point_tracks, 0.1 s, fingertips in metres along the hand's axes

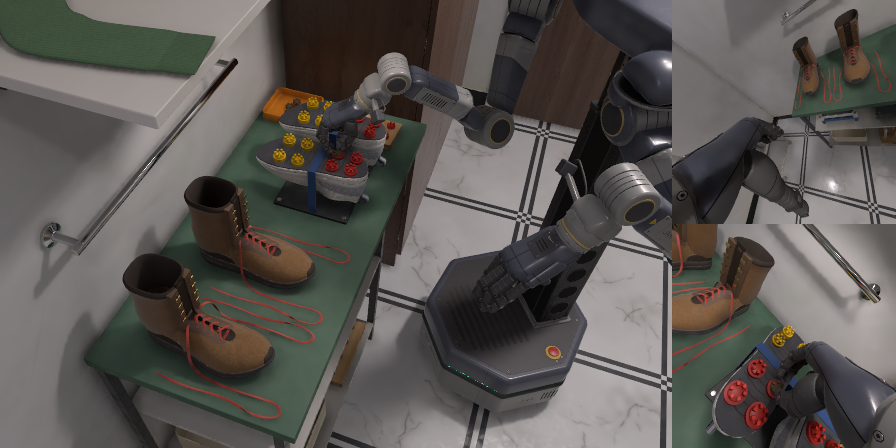R 6 -183 1434, -2 65 76, -100 -8 4, 15, tips 14 35 122, 24 66 125, 6 66 125, -10 39 63, -22 40 57. L 290 102 987, -1 65 76, 97 -17 16, 96, tips 15 12 123, 21 -106 124, 4 -106 125, -13 -107 122, -28 -104 102. Base. Camera 1144, 1 -65 -76
0: (338.6, 106.0, 1.343)
1: (344.7, 146.9, 1.433)
2: (329.9, 145.8, 1.435)
3 thumb: (0.014, 0.035, 0.122)
4 index: (0.024, 0.066, 0.125)
5 middle: (0.006, 0.066, 0.125)
6 ring: (-0.010, 0.039, 0.063)
7 little: (-0.022, 0.040, 0.057)
10: (530.3, 238.7, 0.896)
11: (543.9, 278.6, 0.996)
12: (478.5, 291.7, 0.977)
13 thumb: (0.015, 0.012, 0.123)
14 index: (0.021, -0.106, 0.124)
15 middle: (0.004, -0.106, 0.125)
16 ring: (-0.013, -0.107, 0.122)
17 little: (-0.028, -0.104, 0.102)
base: (0.000, 0.000, 0.000)

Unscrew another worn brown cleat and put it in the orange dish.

0: (338.7, 107.7, 1.346)
1: (348.4, 148.6, 1.436)
2: (327.2, 147.1, 1.438)
3 thumb: (0.016, 0.021, 0.124)
4 index: (0.023, 0.067, 0.125)
5 middle: (0.006, 0.068, 0.126)
6 ring: (-0.010, 0.039, 0.065)
7 little: (-0.022, 0.040, 0.059)
10: (530.2, 238.7, 0.896)
11: (543.8, 278.6, 0.996)
12: (478.4, 291.7, 0.977)
